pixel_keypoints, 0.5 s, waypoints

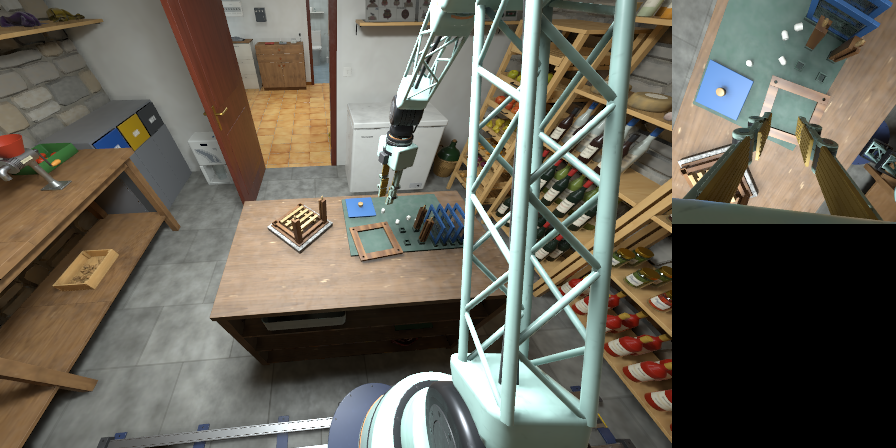R 211 -120 939, -2 68 73, 41 67 -62, 44. Base. Head -5 47. Camera 1707, 0 -69 -73

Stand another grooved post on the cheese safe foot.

R606440486593467489599483484 B500500500 E500500
